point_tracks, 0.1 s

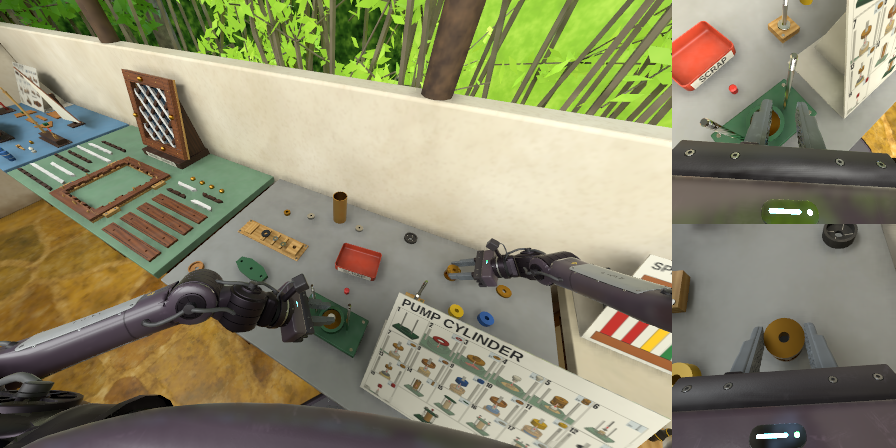R 405 157 765, -62 22 75, 48 -65 59, 43. L -22 213 534, 68 32 66, 28 72 -64, 26. Base. Camera 711, 0 -67 -74
0: (494.4, 266.3, 0.675)
1: (452.2, 276.3, 0.746)
2: (455.2, 262.1, 0.783)
10: (283.7, 308.9, 0.455)
11: (328.1, 321.6, 0.520)
12: (323.2, 303.0, 0.549)
base: (0.000, 0.000, 0.000)

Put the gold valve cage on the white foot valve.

0: (495.2, 265.4, 0.671)
1: (452.9, 274.3, 0.746)
2: (455.6, 262.2, 0.777)
10: (290.5, 282.4, 0.448)
11: (333.8, 307.1, 0.500)
12: (332.3, 287.9, 0.531)
